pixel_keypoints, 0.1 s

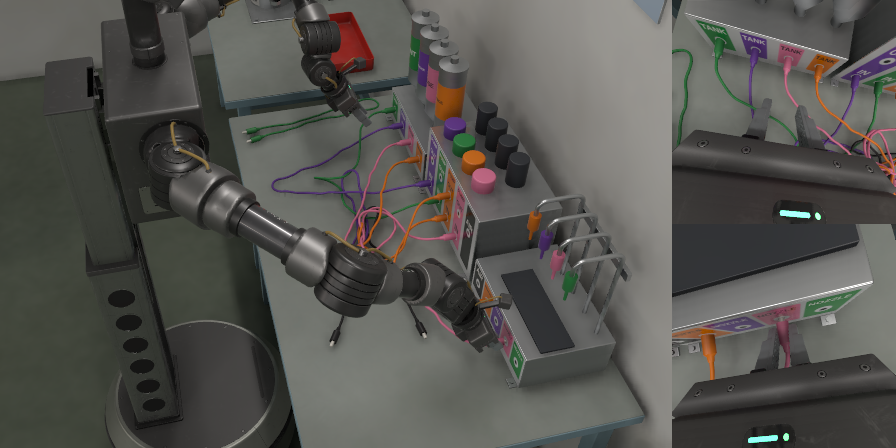R 338 249 1680, 55 50 67, 22 68 -70, 15. L 74 -282 2075, 56 49 67, 23 68 -69, 34. Base. Camera 1420, -1 -71 -70

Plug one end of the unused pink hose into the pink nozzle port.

R633637501656667498658678504 L502298500
